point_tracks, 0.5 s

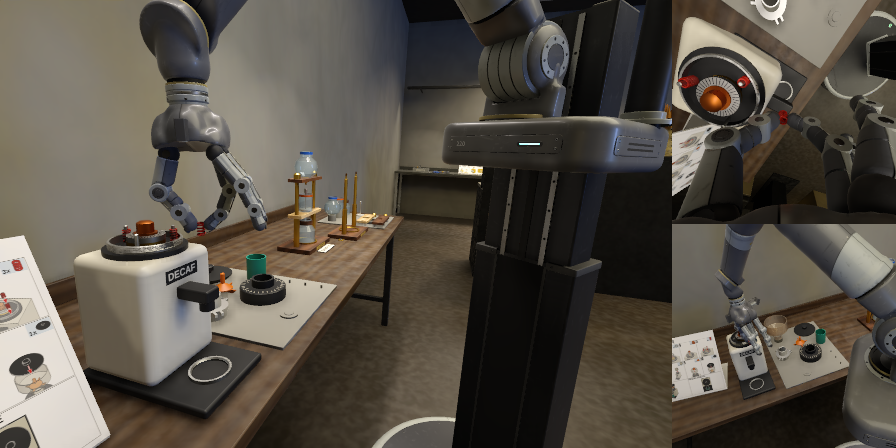R -221 -9 557, 2 98 22, 99 -5 16, 8, tips 0 -17 175, 30 95 177, 0 14 178, -30 95 176. Base. Camera 388, 3 -98 -21
0: (191.7, 141.6, 0.531)
1: (190.8, 217.6, 0.555)
2: (208.5, 216.8, 0.559)
3: (0.000, -0.017, 0.175)
4: (0.030, 0.095, 0.177)
5: (0.000, 0.014, 0.178)
6: (-0.030, 0.095, 0.176)
base: (0.000, 0.000, 0.000)

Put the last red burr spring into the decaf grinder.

0: (123.1, 127.5, 0.492)
1: (127.3, 209.7, 0.517)
2: (141.5, 209.2, 0.520)
3: (0.000, -0.006, 0.171)
4: (0.030, 0.094, 0.177)
5: (0.000, -0.004, 0.170)
